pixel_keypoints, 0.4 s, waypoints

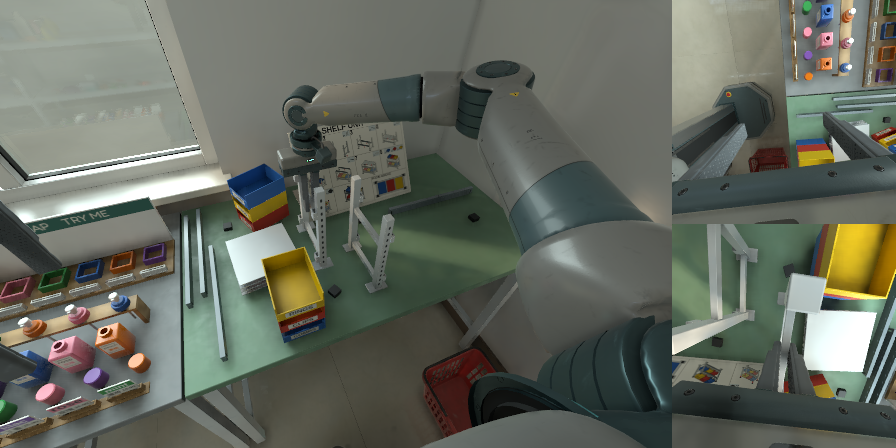R -67 -50 762, -1 71 70, -93 25 -26, 12. L -341 94 320, 0 71 70, -43 -63 64, 128. Base. Head -26 45. Camera 701, 0 -71 -71

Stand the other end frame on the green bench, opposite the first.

R474300307482381329473384332 L113516498
